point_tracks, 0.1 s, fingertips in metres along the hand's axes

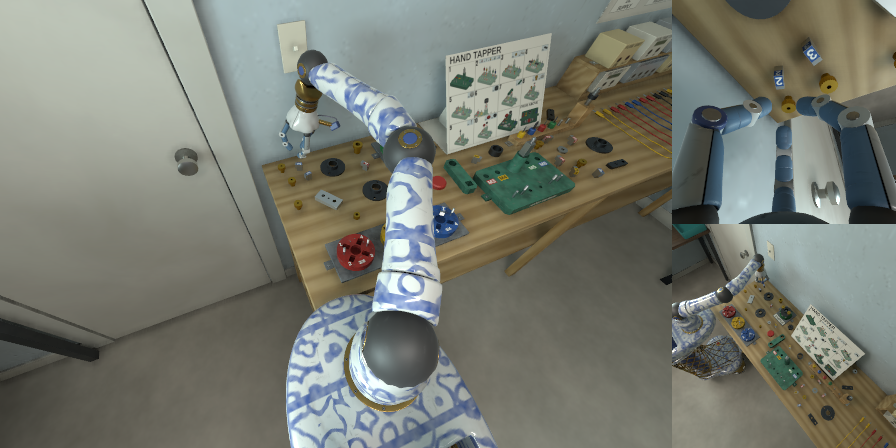R -117 -232 867, -25 53 81, -57 59 -57, 29, tips 0 -23 146, 19 11 146, -20 11 146. Base. Head -22 55. Camera 674, 0 -57 -82
0: (303.1, 114.3, 0.770)
1: (302.0, 143.8, 0.881)
2: (291.6, 150.9, 0.853)
3 thumb: (0.000, -0.023, 0.146)
4 index: (0.019, 0.011, 0.146)
5 middle: (-0.020, 0.011, 0.146)
base: (0.000, 0.000, 0.000)
head: (-0.382, 0.960)

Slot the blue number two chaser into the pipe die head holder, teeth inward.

0: (302.2, 120.5, 0.791)
1: (300.3, 148.6, 0.902)
2: (291.1, 156.2, 0.872)
4 index: (0.020, 0.012, 0.146)
5 middle: (-0.020, 0.012, 0.147)
